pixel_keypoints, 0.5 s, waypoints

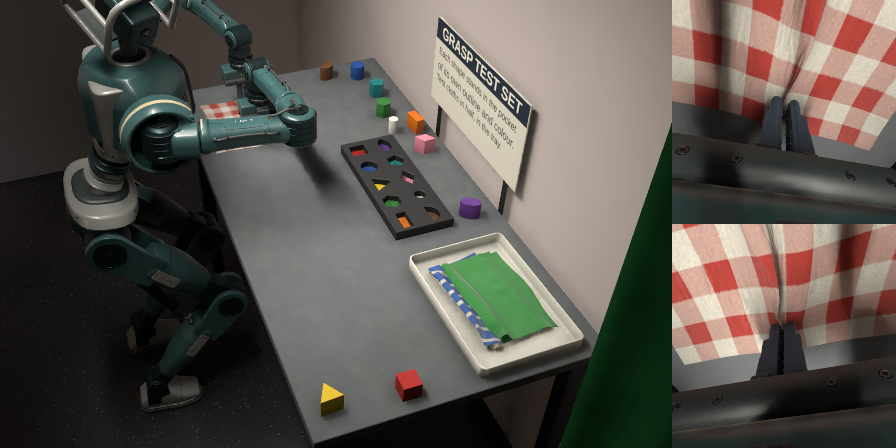R -205 -243 2155, 0 75 66, 95 -21 25, 3. L -271 -363 2292, 0 75 66, -94 23 -26, 6. Base. Camera 1247, 0 -75 -66

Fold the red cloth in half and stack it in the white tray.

R423313500421370500431367500 L405263500403317499413315501 B500500500
